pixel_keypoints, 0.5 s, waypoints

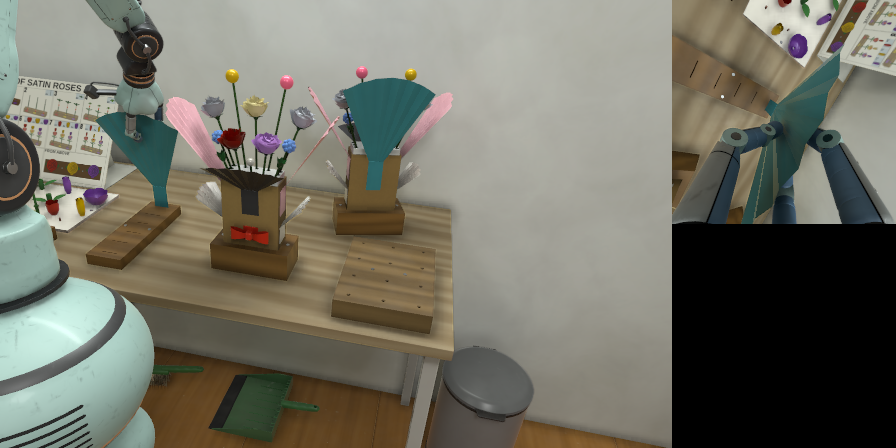R -440 -203 1109, -28 60 75, 20 -73 65, 0, tips 0 -10 146, 6 4 146, -6 4 146. Base. Camera 570, 7 -88 -47

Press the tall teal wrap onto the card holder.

R303288492303356494305350490t500509496i490493494m510493493 B500500500
